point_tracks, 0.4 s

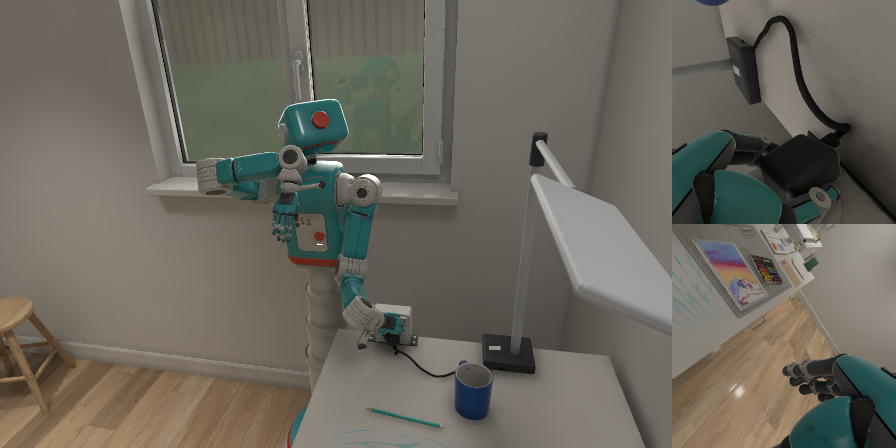R -101 16 1088, 6 91 41, -24 41 -88, 63, tips 10 -8 81, 14 69 82, 3 70 83, -8 70 80, -19 69 68. L 145 282 1236, 10 40 91, -99 -8 15, 24, tips 27 -14 80, 16 -53 83, 4 -43 81, -7 -28 37, -14 -28 34. Camera 827, -6 -91 -41
0: (285.8, 180.7, 1.038)
1: (296.7, 222.7, 1.124)
2: (285.0, 238.1, 1.051)
3: (0.010, -0.008, 0.081)
4: (0.014, 0.069, 0.082)
5: (0.003, 0.070, 0.083)
6: (-0.008, 0.070, 0.080)
7: (-0.019, 0.069, 0.068)
10: (390.9, 321.3, 1.127)
11: (382.3, 330.2, 1.239)
12: (399.2, 332.2, 1.233)
13: (0.027, -0.014, 0.080)
14: (0.016, -0.053, 0.083)
15: (0.004, -0.043, 0.081)
16: (-0.007, -0.028, 0.037)
17: (-0.014, -0.028, 0.034)

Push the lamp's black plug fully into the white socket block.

0: (285.5, 180.3, 1.040)
1: (296.5, 222.3, 1.126)
2: (284.8, 237.7, 1.052)
10: (392.7, 321.9, 1.124)
11: (385.1, 330.7, 1.236)
12: (396.3, 332.4, 1.232)
13: (0.015, -0.041, 0.071)
14: (0.014, -0.030, 0.077)
15: (0.004, -0.035, 0.078)
16: (-0.007, -0.028, 0.036)
